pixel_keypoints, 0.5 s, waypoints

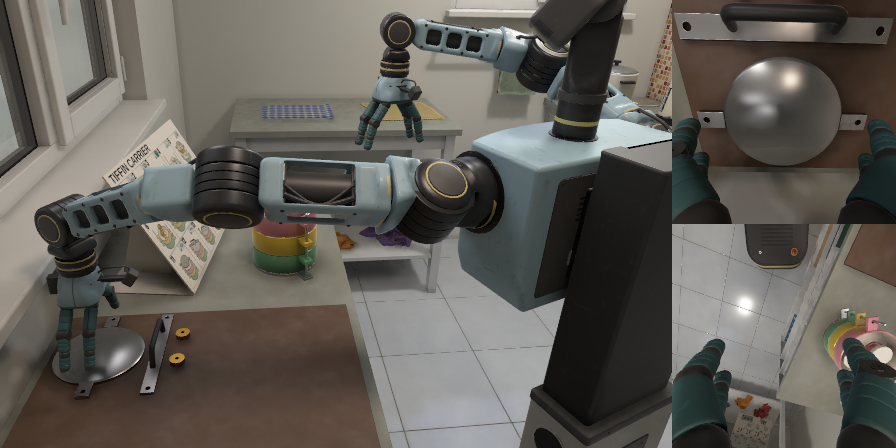R 117 -188 1151, -2 90 44, -89 18 -42, 112, tips 19 -66 131, 19 66 131, -19 66 131, -19 -66 131. L -419 192 909, -2 90 44, 13 44 -89, 112, tips 19 84 120, 19 -83 120, -19 -83 120, -19 84 120. Base. Camera 636, 2 -90 -44

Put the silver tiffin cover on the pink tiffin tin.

L254605524255730524275656521t500500500i500499500m500500500r500500500 B500500500
